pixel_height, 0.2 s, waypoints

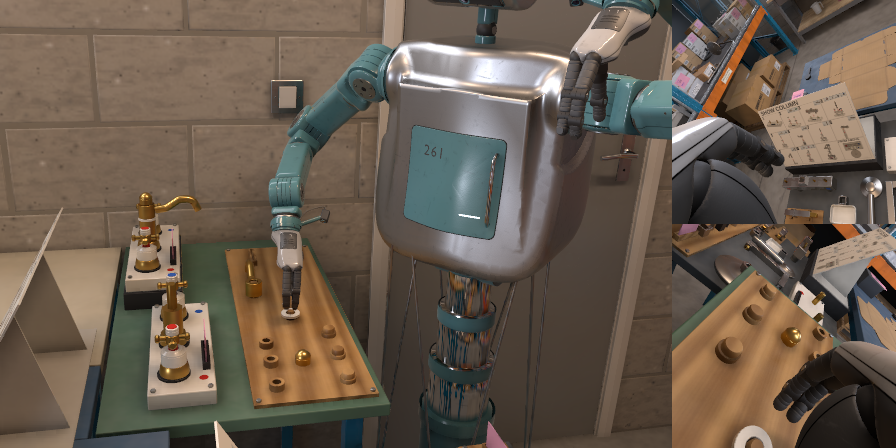R -73 645 1341, 0 100 0, 4 0 -100, 48, tips 15 15 124, 21 79 125, 4 79 125. L 316 165 875, 0 100 0, 61 0 79, 96, tips 15 12 123, 21 -106 124, 4 -106 125. Base. Camera 696, 1 34 94, 100 -3 0

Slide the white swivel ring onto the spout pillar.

R291302036500500500501t500500500i500500500m500500500 L583118530 B500500500
